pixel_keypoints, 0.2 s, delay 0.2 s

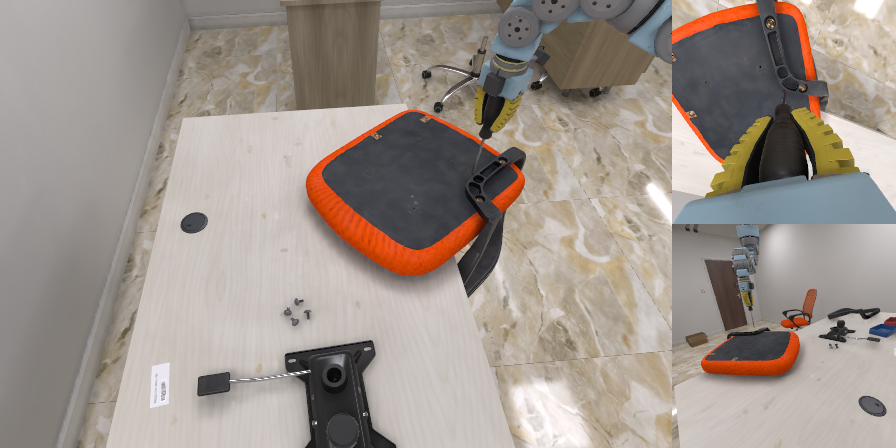R 329 -216 898, 1 63 78, 67 57 -47, 17. Base. Camera 854, -2 -63 -78

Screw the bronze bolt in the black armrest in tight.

R668273500647344496655352503 B461476538
